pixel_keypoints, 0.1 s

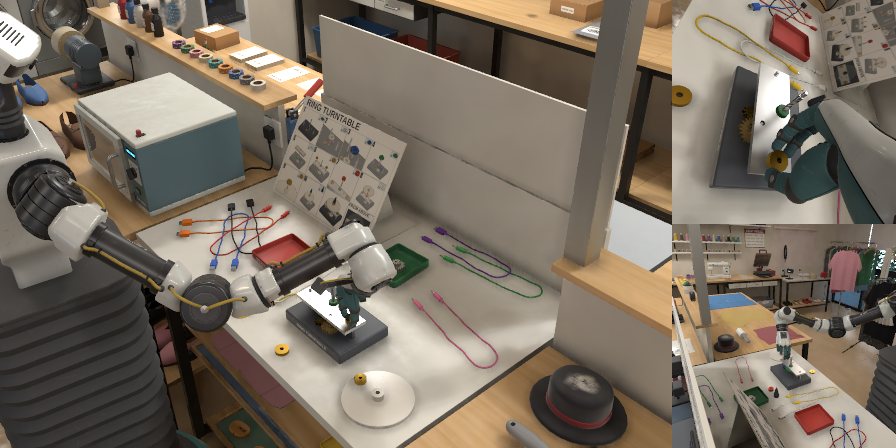R 32 195 1527, 5 83 55, -30 -52 80, 19, tips 17 28 124, 24 62 125, 6 62 125, -9 41 57, -22 41 51. Camera 1955, -5 -83 -55

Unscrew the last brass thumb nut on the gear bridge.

R512568500517646498512625502t499497500i500504500m500505500r500499500l501500500
